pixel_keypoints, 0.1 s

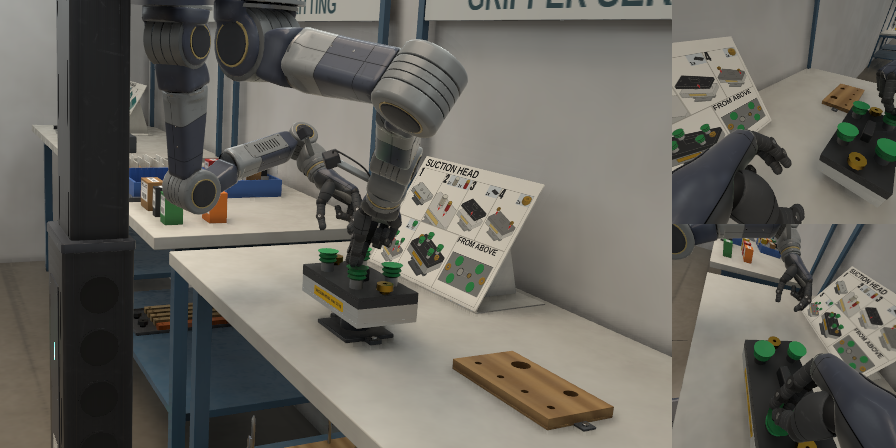R 33 60 1440, -31 92 25, 15 -21 97, 0, tips 15 42 124, 24 51 126, 6 48 123, -10 43 56, -22 41 51. L 2 3 1728, -13 90 -42, -99 -9 14, 44, tips 15 -18 124, 23 -76 125, 6 -76 125, -10 -40 66, -22 -39 60. Base. Camera 514, 6 -98 -21

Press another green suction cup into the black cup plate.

R538465501517562500518557500t501508497i499496498m500500501r500499503l501499503 L507427500486499500513502500t500500500i501500499m500499500r500500500l500500500 B500500500
